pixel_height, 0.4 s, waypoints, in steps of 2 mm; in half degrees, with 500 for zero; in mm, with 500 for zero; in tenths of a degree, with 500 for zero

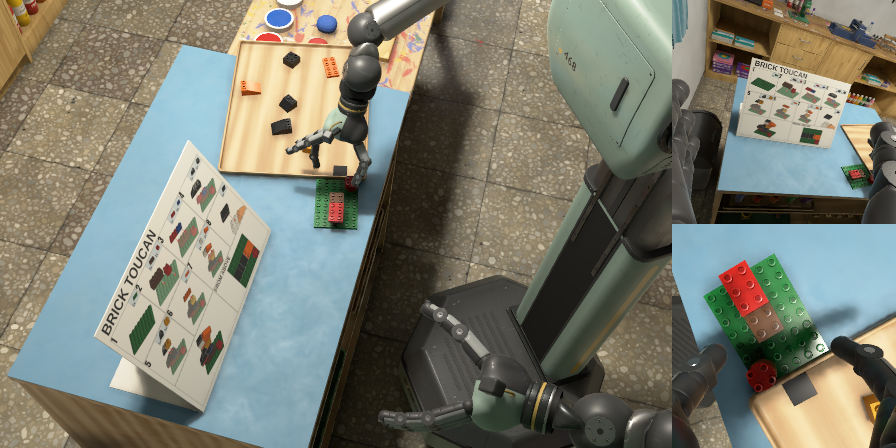R 21 1297 956, -21 91 -36, -88 -2 47, 77, tips 0 -52 145, 23 103 129, 0 43 147, -23 103 129. L 117 900 354, -88 25 41, 35 -26 90, 126, tips 0 76 145, 23 -74 147, 0 -74 147, -23 -74 147. Base. Camera 2166, 2 85 53, 100 -2 0

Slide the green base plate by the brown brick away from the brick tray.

R334177432483472508477t500513500i500500500m500488500r500500500 L413365633 B500500500
